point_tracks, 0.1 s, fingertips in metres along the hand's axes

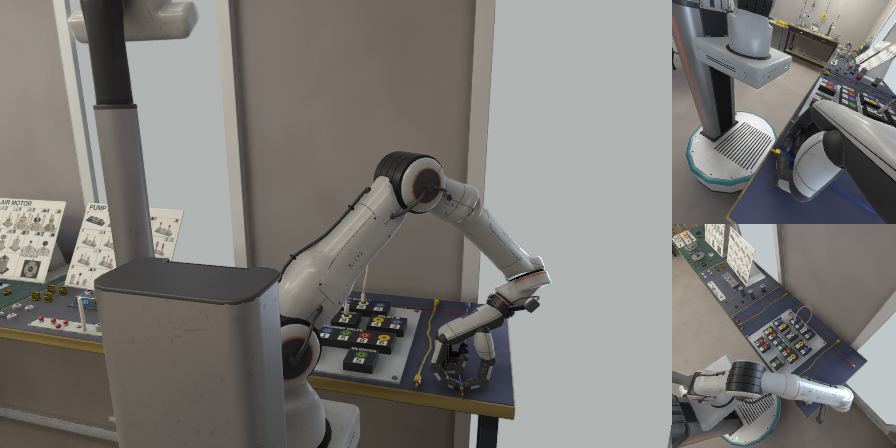R 269 362 1059, -7 100 -6, -99 -6 13, 0, tips 25 51 154, 26 78 157, 9 62 102, -14 57 90, -31 56 82. Base. Camera 1477, -2 -97 -26
0: (461.8, 333.6, 1.067)
1: (463.4, 389.8, 1.058)
2: (454.0, 388.9, 1.060)
3 thumb: (0.025, 0.051, 0.154)
4 index: (0.026, 0.078, 0.157)
5 middle: (0.009, 0.062, 0.102)
6 ring: (-0.014, 0.057, 0.090)
7 little: (-0.031, 0.056, 0.082)
base: (0.000, 0.000, 0.000)

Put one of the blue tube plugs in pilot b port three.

0: (461.5, 330.6, 1.066)
1: (463.4, 386.7, 1.059)
2: (453.7, 385.7, 1.061)
3 thumb: (0.025, 0.056, 0.152)
4 index: (0.026, 0.073, 0.155)
5 middle: (0.009, 0.062, 0.101)
6 ring: (-0.015, 0.058, 0.089)
7 little: (-0.030, 0.056, 0.082)
